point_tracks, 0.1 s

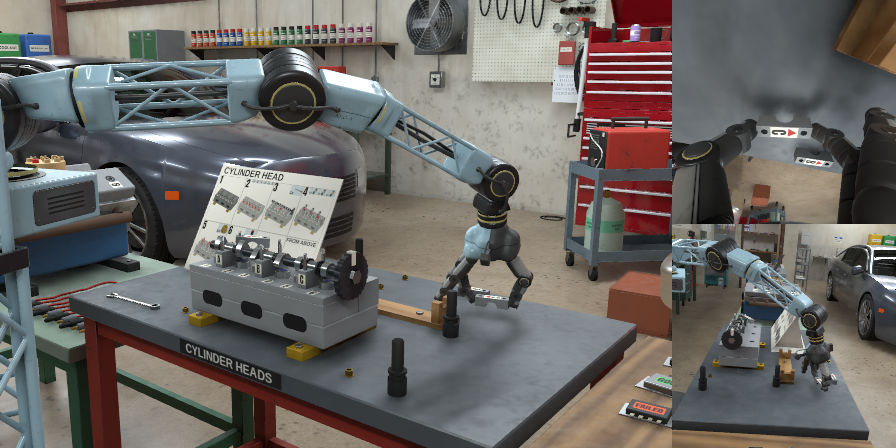R 341 157 1565, 9 91 41, -92 -8 39, 66, tips 0 -46 175, 30 110 169, 0 44 178, -30 109 169. Camera 524, 0 -98 -21
0: (491.3, 245.9, 1.515)
1: (511.6, 297.7, 1.548)
2: (472.0, 292.8, 1.582)
3: (0.000, -0.046, 0.175)
4: (0.030, 0.110, 0.169)
5: (0.000, 0.044, 0.178)
6: (-0.030, 0.109, 0.169)

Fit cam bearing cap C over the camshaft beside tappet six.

0: (486.5, 232.3, 1.505)
1: (503.6, 285.0, 1.537)
2: (471.2, 280.5, 1.569)
3: (0.000, -0.029, 0.172)
4: (0.030, 0.106, 0.171)
5: (0.000, 0.019, 0.173)
6: (-0.030, 0.101, 0.174)
